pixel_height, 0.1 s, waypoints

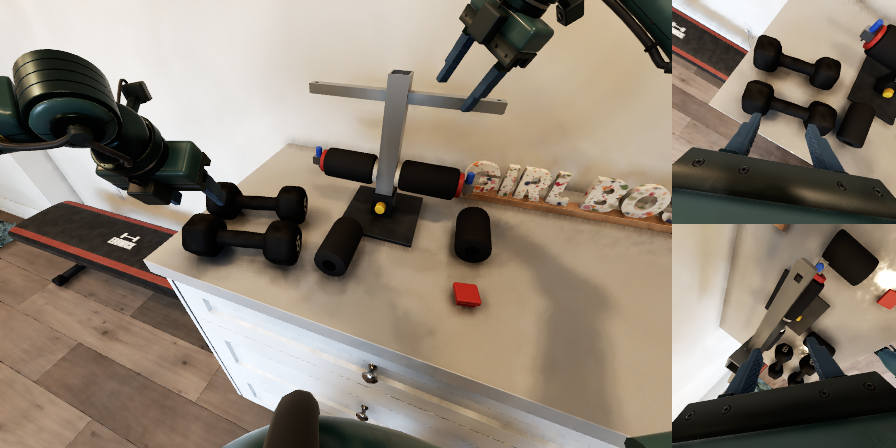R 199 120 487, -29 90 32, 39 42 -82, 62. L -221 247 362, 4 84 54, 100 -2 -4, 62. Base. Head -7 40. Camera 440, 0 64 77, 100 0 0

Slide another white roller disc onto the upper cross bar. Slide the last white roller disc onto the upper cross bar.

R458102305526462468500 L220191187512506500500 B500500500 E497500
